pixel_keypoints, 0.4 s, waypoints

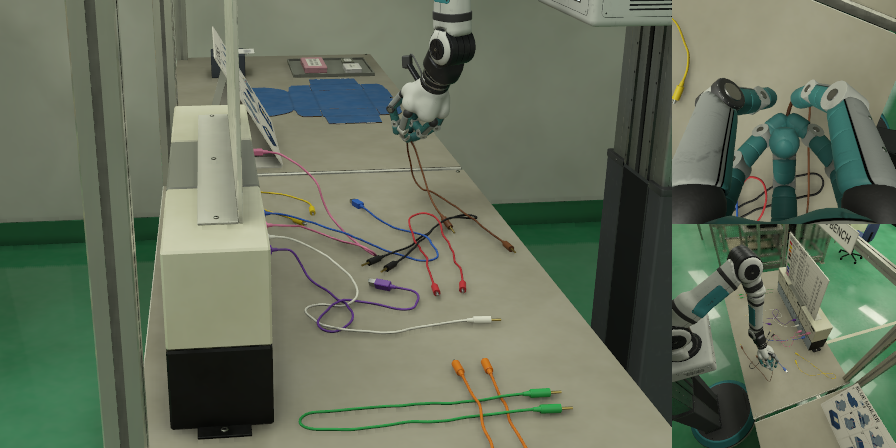R 151 -184 2116, -28 61 75, 83 54 -13, 21, tips 0 -25 147, 23 -7 147, 5 9 143, 13 -17 93, -5 2 144. Base. Camera 716, 0 -94 -35

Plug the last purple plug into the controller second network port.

R590278492563334493577347493t500500500i500500500m497497498r500500500l504503497 B500500500
